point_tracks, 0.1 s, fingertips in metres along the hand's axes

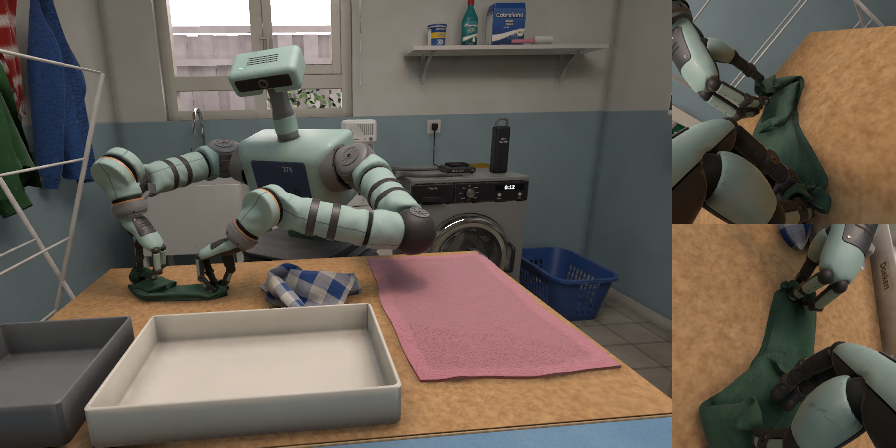R -384 93 842, -30 86 42, 81 46 -37, 26, tips 13 19 104, 18 58 106, 3 58 105. L -246 126 830, -11 96 24, 99 9 7, 0, tips 13 -22 104, 17 -35 103, 4 -34 103. Base. Camera 1161, -2 -97 -25
0: (152.6, 217.6, 0.791)
1: (138.6, 262.9, 0.850)
2: (153.3, 274.4, 0.833)
3 thumb: (0.013, 0.019, 0.104)
4 index: (0.018, 0.058, 0.106)
5 middle: (0.003, 0.058, 0.105)
10: (214.4, 228.5, 0.801)
11: (217.3, 286.5, 0.831)
12: (207.1, 285.7, 0.829)
13 thumb: (0.013, -0.022, 0.104)
14 index: (0.017, -0.035, 0.103)
15 middle: (0.004, -0.034, 0.103)
base: (0.000, 0.000, 0.000)

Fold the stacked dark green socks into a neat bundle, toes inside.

0: (152.4, 217.9, 0.791)
1: (137.9, 262.7, 0.851)
2: (153.6, 275.1, 0.832)
3 thumb: (0.013, 0.018, 0.104)
4 index: (0.018, 0.060, 0.105)
5 middle: (0.003, 0.060, 0.105)
10: (214.4, 230.1, 0.801)
11: (217.4, 288.1, 0.831)
12: (207.0, 287.3, 0.829)
13 thumb: (0.015, -0.041, 0.097)
14 index: (0.016, -0.025, 0.097)
15 middle: (0.005, -0.031, 0.101)
